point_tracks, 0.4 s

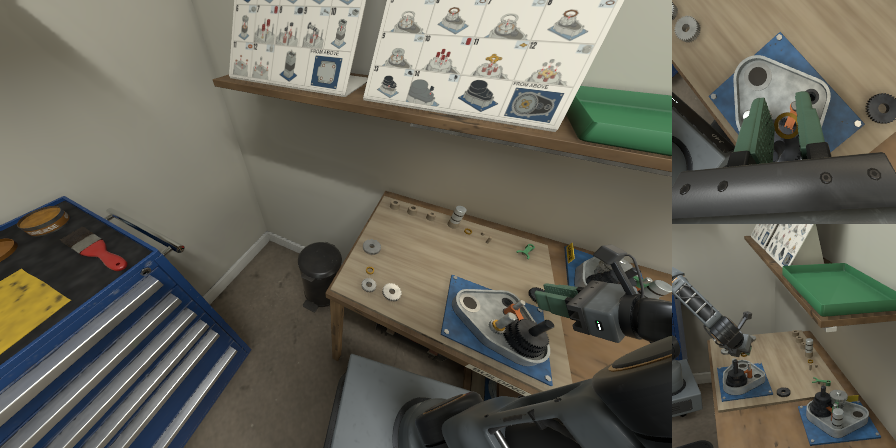R 437 150 460, -35 4 94, 87 -37 34, 24. Base. Camera 1408, 0 -69 -72
0: (644.1, 316.9, 0.347)
1: (542.3, 301.4, 0.452)
2: (553.8, 291.3, 0.467)
base: (0.000, 0.000, 0.000)

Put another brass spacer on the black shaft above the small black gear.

0: (662.7, 341.6, 0.325)
1: (553.9, 317.3, 0.433)
2: (559.4, 311.7, 0.440)
